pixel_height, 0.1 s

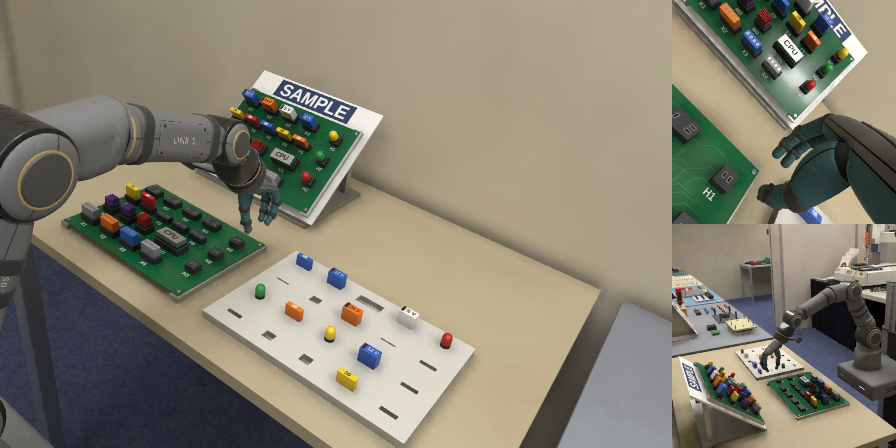R -61 524 829, 0 100 1, 57 -1 82, 29, tips 13 19 105, 20 60 106, 6 60 105. Base. Camera 581, 7 52 85, 99 -14 0

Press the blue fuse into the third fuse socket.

R291237050499502500501t500500500i500500500m500500500 B500500500
